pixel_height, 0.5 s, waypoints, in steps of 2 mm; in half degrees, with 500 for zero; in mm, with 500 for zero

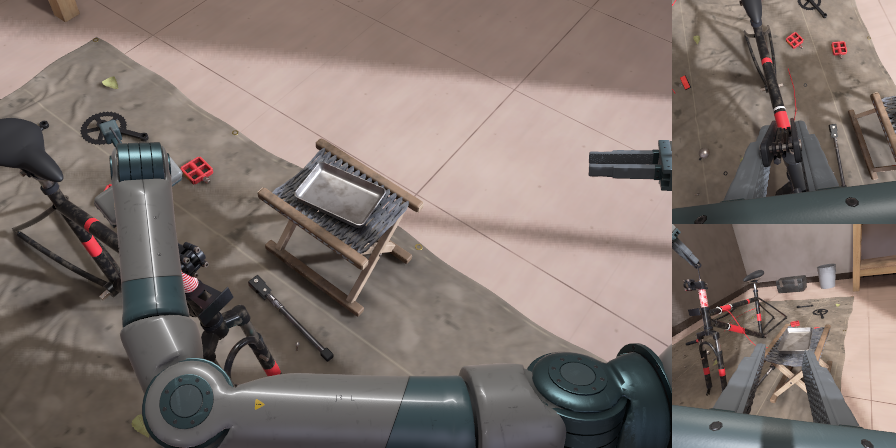R 533 1010 878, -94 26 23, 31 33 89, 45. L -336 911 685, -29 87 40, 72 -7 69, 28. Camera 1596, 1 81 58, 100 -1 0

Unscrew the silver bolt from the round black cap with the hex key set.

R594163293500500500500 L140205343478428511472
